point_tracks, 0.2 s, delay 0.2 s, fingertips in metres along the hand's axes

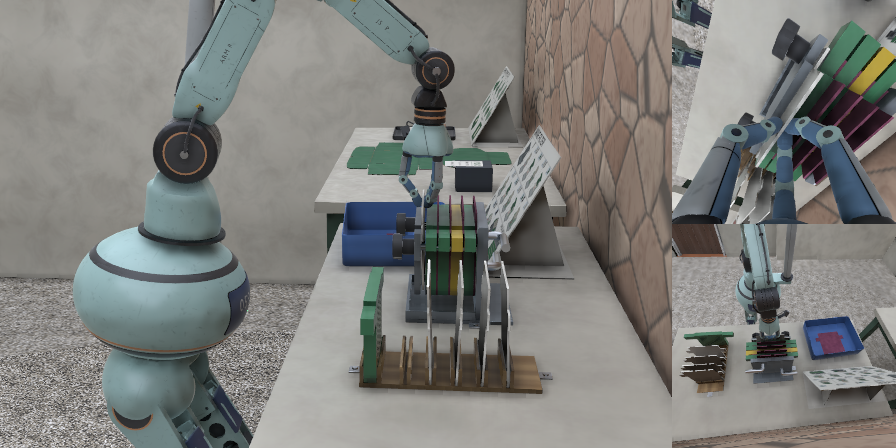R 171 -46 1745, -3 96 28, 99 6 -10, 1, tips 0 -10 147, 6 5 146, -6 5 146. Base. Camera 1429, -1 -96 -26
0: (427.5, 137.4, 1.712)
1: (418.4, 198.6, 1.746)
2: (429.3, 199.2, 1.744)
3 thumb: (0.000, -0.010, 0.147)
4 index: (0.006, 0.005, 0.146)
5 middle: (-0.006, 0.005, 0.146)
base: (0.000, 0.000, 0.000)

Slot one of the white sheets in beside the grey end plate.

0: (427.3, 142.0, 1.714)
1: (417.8, 202.9, 1.749)
2: (429.9, 203.6, 1.746)
3 thumb: (0.000, -0.013, 0.147)
4 index: (0.009, 0.005, 0.146)
5 middle: (-0.008, 0.006, 0.146)
